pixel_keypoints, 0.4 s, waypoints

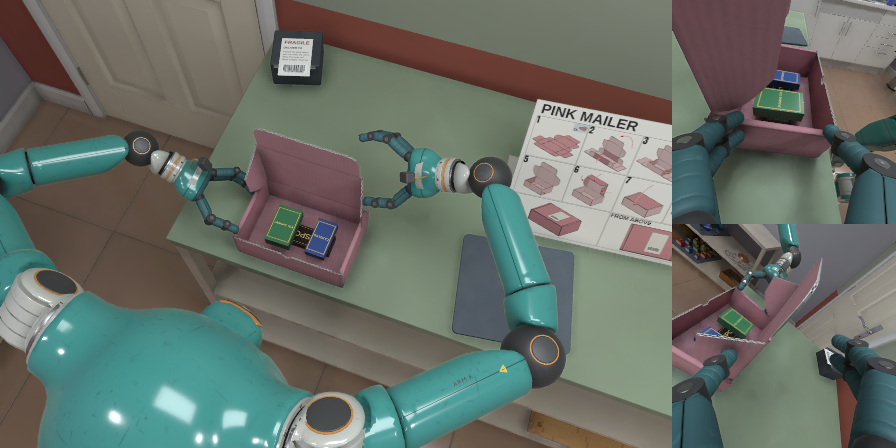R 65 -103 1167, -83 -11 55, -3 -97 -24, 104, tips 0 -62 146, 12 60 147, -12 60 147. L -198 -35 1301, 82 49 30, -31 81 -49, 87, tips 0 52 145, 12 -51 147, -12 -52 147. Base. Camera 1232, -2 -44 -90

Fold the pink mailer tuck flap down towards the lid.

R564418502510450512516350504t500501500i500500500m500500500 L357434511395514508417446514t500505500i500484498m500495501 B499500500
